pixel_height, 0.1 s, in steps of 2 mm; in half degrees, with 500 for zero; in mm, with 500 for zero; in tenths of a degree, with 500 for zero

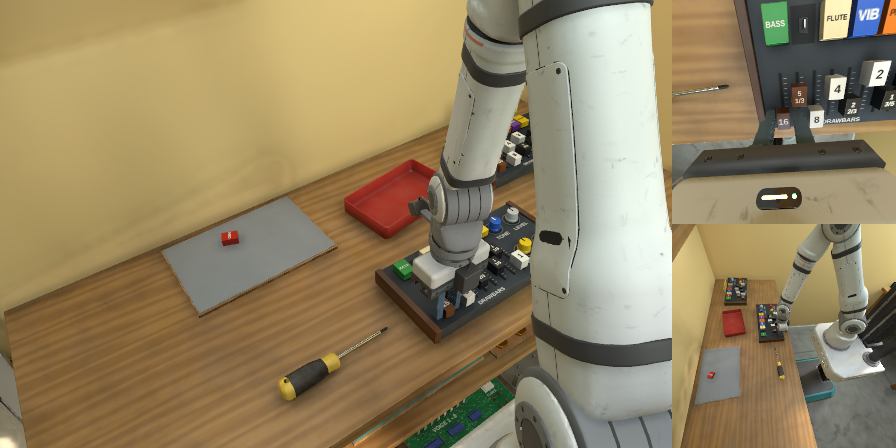R 138 644 524, 0 100 1, 84 0 55, 25. Base. Camera 1541, -4 66 75, 100 6 0

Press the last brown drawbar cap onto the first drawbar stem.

R444304448500500500507 B500500500
